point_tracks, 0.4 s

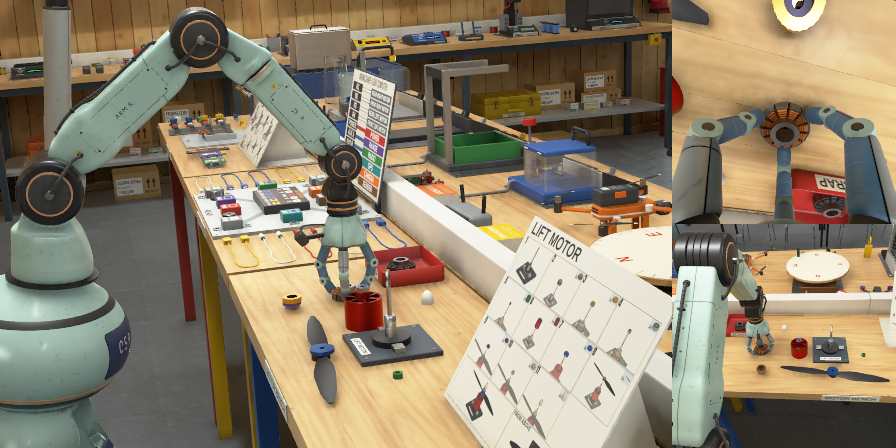R 21 125 2091, 6 97 24, 7 -25 97, 52, tips 0 -33 146, 30 17 146, -29 17 146. Base. Camera 662, -6 -97 -25
0: (342.5, 227.4, 2.062)
1: (344.7, 293.1, 2.056)
2: (346.8, 281.8, 2.126)
3: (0.000, -0.033, 0.146)
4: (0.030, 0.017, 0.146)
5: (-0.029, 0.017, 0.146)
base: (0.000, 0.000, 0.000)

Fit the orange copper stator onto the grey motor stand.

0: (341.7, 188.7, 2.032)
1: (345.2, 254.2, 2.033)
2: (345.3, 246.2, 2.089)
3: (0.000, -0.018, 0.140)
4: (0.009, 0.005, 0.138)
5: (-0.009, 0.006, 0.137)
